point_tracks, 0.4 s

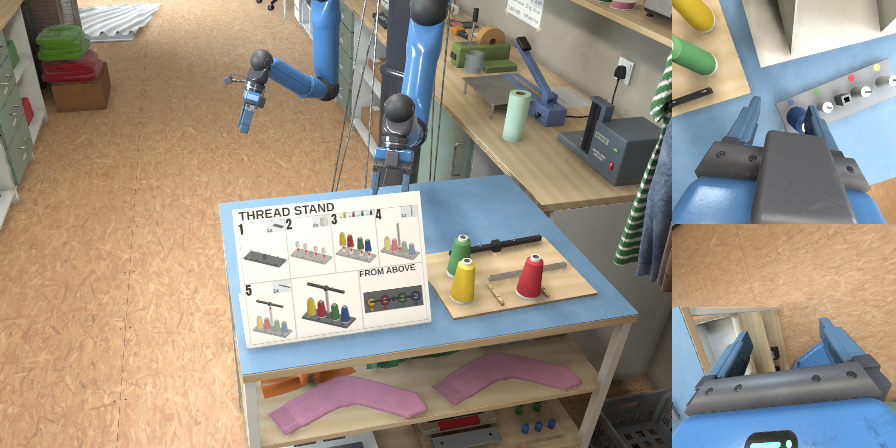R -310 -325 2119, -31 92 25, -19 -32 93, 94. L 134 -67 1602, -11 99 10, -98 -12 16, 64. Base. Camera 1836, 2 -84 -54
0: (252.0, 90.8, 2.089)
1: (243.1, 128.7, 2.066)
2: (241.4, 122.8, 2.172)
10: (393.6, 149.0, 1.590)
11: (371.7, 194.6, 1.609)
12: (404.6, 198.5, 1.596)
base: (0.000, 0.000, 0.000)

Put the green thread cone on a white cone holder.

0: (252.2, 90.7, 2.089)
1: (243.3, 128.6, 2.066)
2: (241.6, 122.7, 2.172)
10: (428.9, 157.1, 1.542)
11: (407.1, 204.5, 1.561)
12: (441.4, 207.6, 1.552)
base: (0.000, 0.000, -0.001)
